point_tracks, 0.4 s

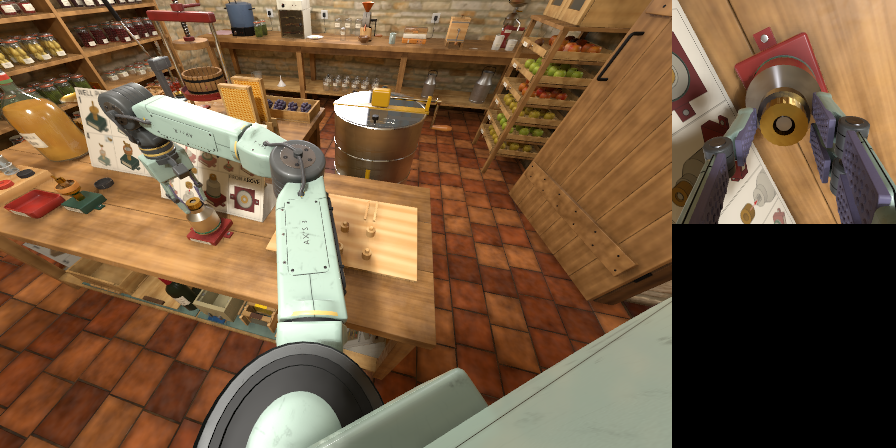R -401 -67 623, 0 66 75, -62 59 -52, 43. Base. Head -22 48. Camera 556, 0 -67 -74
0: (166.6, 161.4, 0.533)
1: (201.5, 193.1, 0.639)
2: (179.7, 205.1, 0.606)
base: (0.000, 0.000, 0.000)
head: (-0.389, 0.838)

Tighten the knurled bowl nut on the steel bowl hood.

0: (167.2, 161.2, 0.534)
1: (198.7, 194.6, 0.635)
2: (183.3, 203.3, 0.611)
head: (-0.387, 0.838)
